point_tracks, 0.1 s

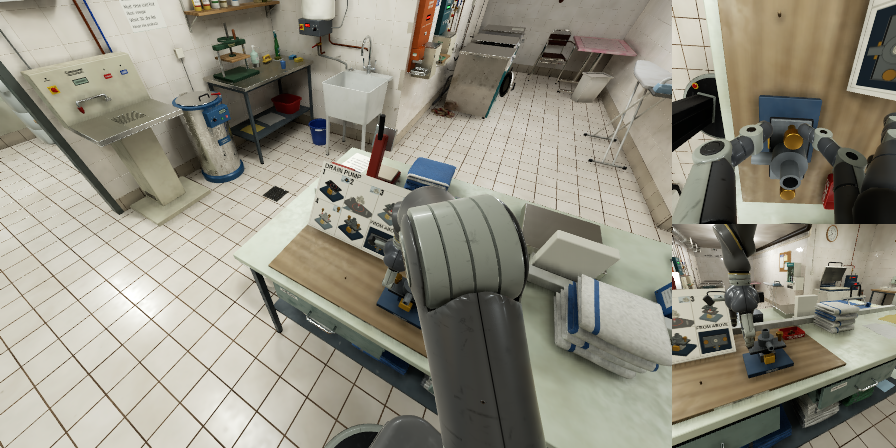R 189 175 846, 0 69 72, 52 -62 59, 34, tips 0 -27 176, 30 125 157, 0 30 179, -30 125 156. Camera 873, 0 -69 -72
0: (398.7, 253.9, 0.760)
1: (388.9, 281.9, 0.830)
2: (395.2, 269.9, 0.862)
3: (0.000, -0.027, 0.176)
4: (0.030, 0.125, 0.157)
5: (0.000, 0.030, 0.179)
6: (-0.030, 0.125, 0.156)

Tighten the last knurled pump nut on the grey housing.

0: (404.2, 255.1, 0.757)
1: (394.2, 282.6, 0.829)
2: (399.9, 271.5, 0.858)
3: (0.000, -0.028, 0.176)
5: (0.000, 0.025, 0.178)
6: (-0.030, 0.124, 0.157)
